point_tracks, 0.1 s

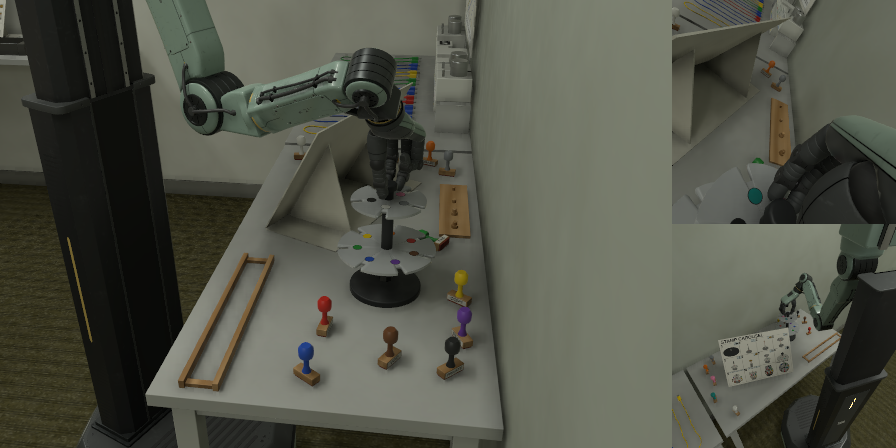R 96 -72 1194, 0 88 48, 50 -42 76, 26, tips 20 34 149, 31 79 151, 8 79 150, -13 48 79. Base. Camera 728, 0 -88 -47
0: (390.5, 120.1, 1.136)
1: (382.0, 187.8, 1.176)
2: (393.2, 178.5, 1.211)
3: (0.020, 0.034, 0.149)
4: (0.031, 0.079, 0.151)
5: (0.008, 0.079, 0.150)
6: (-0.013, 0.048, 0.079)
base: (0.000, 0.000, 0.000)

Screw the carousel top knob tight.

0: (390.4, 120.3, 1.136)
1: (382.8, 185.9, 1.184)
2: (392.4, 180.6, 1.204)
3: (0.021, 0.045, 0.146)
4: (0.030, 0.072, 0.149)
5: (0.007, 0.073, 0.148)
6: (-0.013, 0.048, 0.075)
